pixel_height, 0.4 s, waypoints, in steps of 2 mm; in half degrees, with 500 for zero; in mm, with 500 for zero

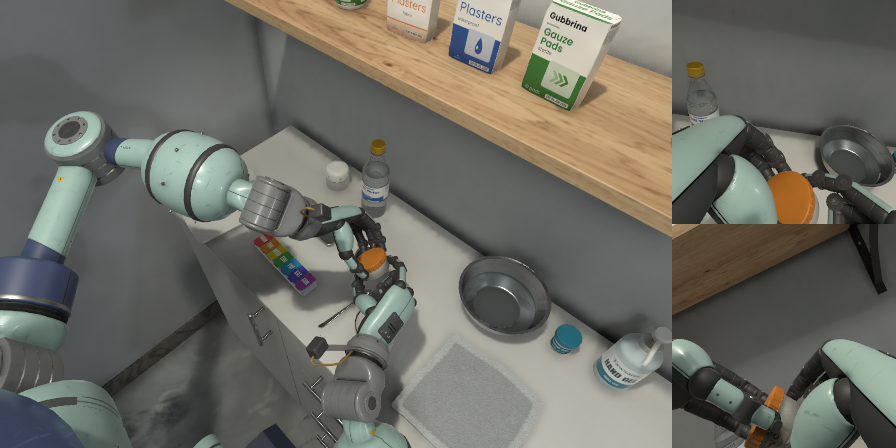R 52 617 397, -19 34 92, 85 -41 33, 28, tips 16 18 124, 13 77 125, 6 46 63, -11 44 56. L 45 601 408, 50 78 -37, -43 -15 -89, 50, tips 15 -14 124, 22 -79 125, 3 -80 126, -13 -73 122. Camera 1647, -2 78 63, 100 2 0

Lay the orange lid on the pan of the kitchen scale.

R374270515500500500485t502539487i507462487m500500500r500500500 L370257523457432532485t502477495i499513498m501510498r500500500
